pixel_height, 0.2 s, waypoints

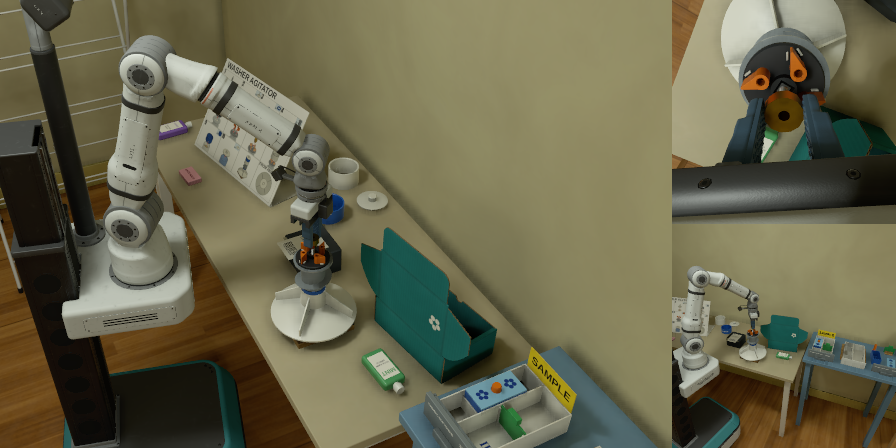R -43 1146 1383, 0 100 0, 45 0 89, 29. Base. Camera 1409, 1 62 78, 100 -1 0

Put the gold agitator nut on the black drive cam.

R311240253500501500489 B500500500
